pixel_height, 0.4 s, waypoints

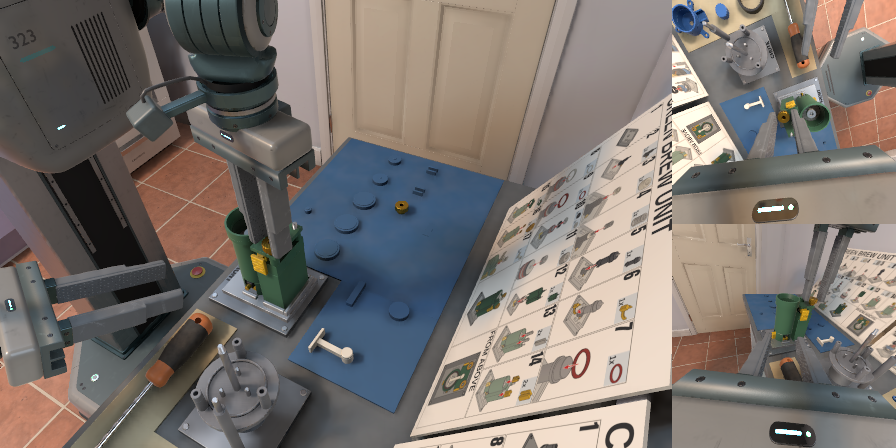R -229 439 354, 76 34 55, 59 0 -81, 46. L -94 388 379, 0 100 0, -76 0 66, 27. Camera 538, -3 70 72, 100 4 0

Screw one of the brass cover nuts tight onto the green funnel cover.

R162285099 L269237150500500500487
